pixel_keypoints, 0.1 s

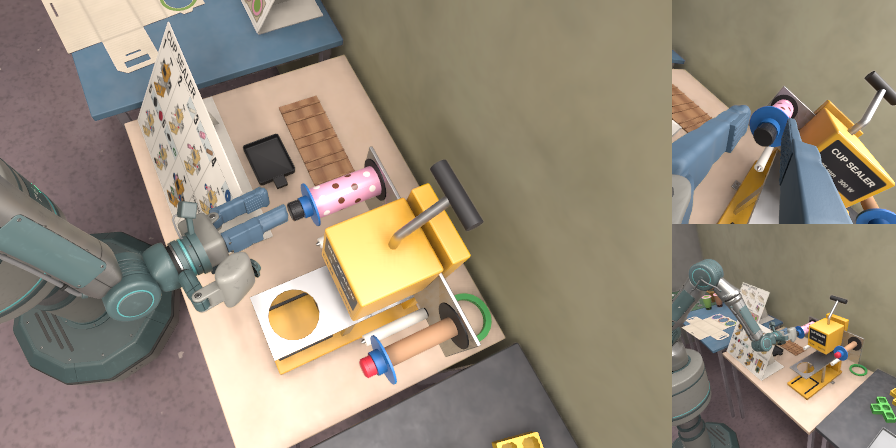R -95 -17 740, 82 -43 37, 57 55 -61, 43. Base. Camera 1763, 7 -37 -93

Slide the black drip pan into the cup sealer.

R379505469432445494454467495 B500500500
